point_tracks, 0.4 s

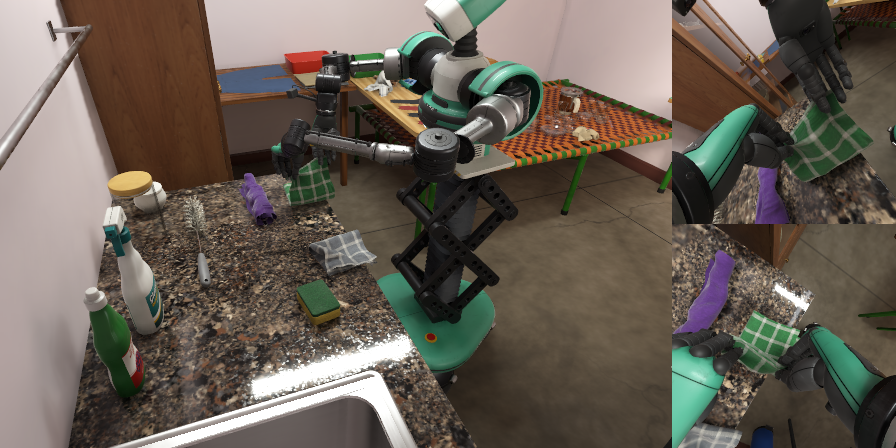R -48 -185 1271, 7 99 -16, -24 17 96, 0, tips 14 40 124, 21 50 126, 4 48 126, -12 46 122, -28 49 110. L -122 -147 1243, -4 71 70, 33 68 -66, 0, tips 15 -39 125, 22 -51 126, 4 -48 126, -13 -47 122, -28 -49 110. Base. Camera 826, -1 -82 -57
0: (316.3, 121.9, 1.290)
1: (319.4, 159.4, 1.262)
2: (318.1, 161.5, 1.281)
3: (0.014, 0.040, 0.124)
4: (0.021, 0.050, 0.126)
5: (0.004, 0.048, 0.126)
6: (-0.012, 0.046, 0.122)
7: (-0.028, 0.049, 0.110)
10: (291.7, 136.9, 1.158)
11: (293.8, 174.3, 1.236)
12: (292.0, 170.1, 1.249)
13: (0.015, -0.039, 0.125)
14: (0.022, -0.051, 0.126)
15: (0.004, -0.048, 0.126)
16: (-0.013, -0.047, 0.122)
17: (-0.028, -0.049, 0.110)
base: (0.000, 0.000, 0.000)

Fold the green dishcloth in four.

0: (315.3, 126.4, 1.326)
1: (318.4, 162.4, 1.293)
2: (317.2, 164.6, 1.312)
3: (0.020, 0.079, 0.102)
4: (0.019, 0.029, 0.115)
5: (0.005, 0.036, 0.119)
7: (-0.028, 0.050, 0.110)
10: (289.6, 137.9, 1.191)
11: (292.8, 176.5, 1.258)
12: (291.1, 173.1, 1.273)
13: (0.020, -0.078, 0.102)
14: (0.018, -0.026, 0.114)
15: (0.005, -0.037, 0.119)
16: (-0.013, -0.048, 0.121)
